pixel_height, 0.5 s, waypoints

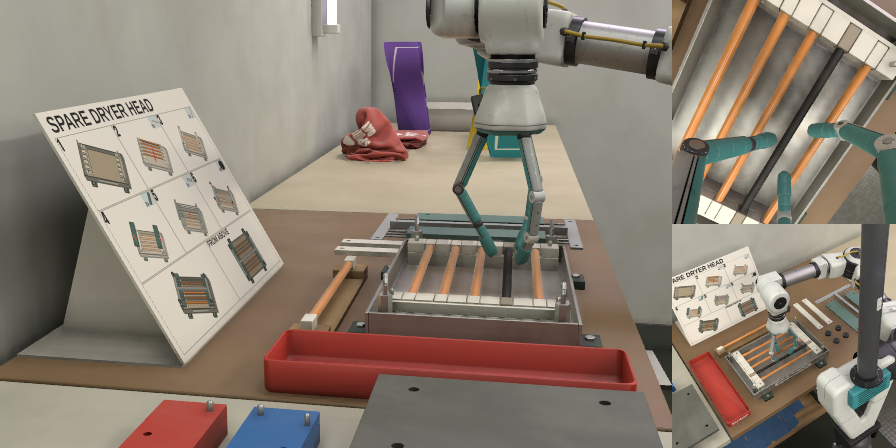R 209 266 1085, 0 100 0, 98 0 -20, 45, tips 0 -16 200, 31 18 199, -31 18 199. Camera 325, 0 21 98, 100 0 0

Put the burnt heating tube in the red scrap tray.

R504271028500500500501t500500500i500500500m500500500
